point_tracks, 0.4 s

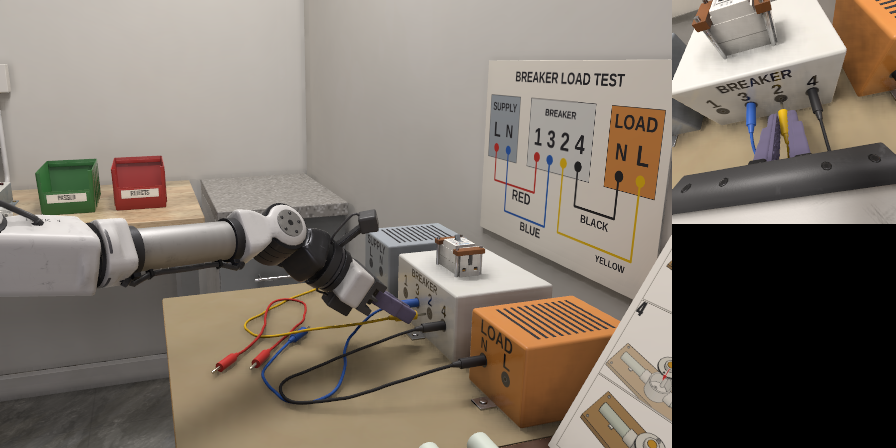R 95 125 889, 78 50 38, 30 24 -92, 11. Camera 401, -1 -97 -25
0: (336.4, 270.9, 0.843)
1: (397.4, 306.1, 0.903)
2: (406.1, 314.4, 0.874)

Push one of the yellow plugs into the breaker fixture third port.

0: (343.7, 270.6, 0.845)
1: (405.6, 307.2, 0.900)
2: (411.3, 312.4, 0.882)
